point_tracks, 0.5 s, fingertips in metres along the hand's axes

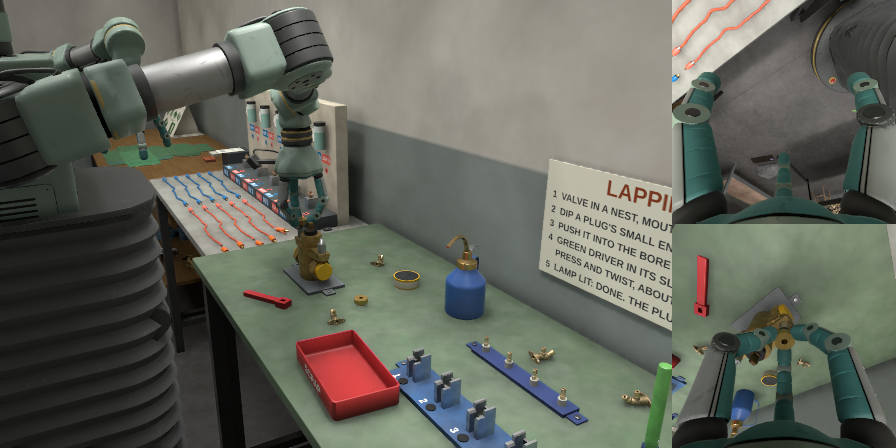R -70 -11 1132, 3 95 32, 65 -26 72, 18, tips 0 -17 146, 16 8 147, -14 9 146. L -456 -176 1309, 2 95 32, 43 28 -86, 142, tips 0 82 147, 71 -41 147, -71 -41 147. Base. Camera 468, -3 -95 -32
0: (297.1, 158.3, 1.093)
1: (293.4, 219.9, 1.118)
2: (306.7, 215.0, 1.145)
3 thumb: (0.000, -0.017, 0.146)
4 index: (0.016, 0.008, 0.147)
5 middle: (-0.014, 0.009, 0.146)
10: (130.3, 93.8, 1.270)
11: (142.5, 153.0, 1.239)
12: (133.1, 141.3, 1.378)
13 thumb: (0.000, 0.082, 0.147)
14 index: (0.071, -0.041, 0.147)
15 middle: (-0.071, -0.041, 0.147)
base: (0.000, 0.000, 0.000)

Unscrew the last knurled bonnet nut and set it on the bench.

0: (305.3, 140.5, 1.091)
1: (302.7, 201.3, 1.124)
2: (313.1, 199.6, 1.133)
3 thumb: (0.000, -0.007, 0.142)
4 index: (0.000, 0.000, 0.139)
5 middle: (-0.001, 0.001, 0.139)
10: (130.2, 93.8, 1.270)
11: (142.4, 153.0, 1.239)
12: (132.9, 141.3, 1.378)
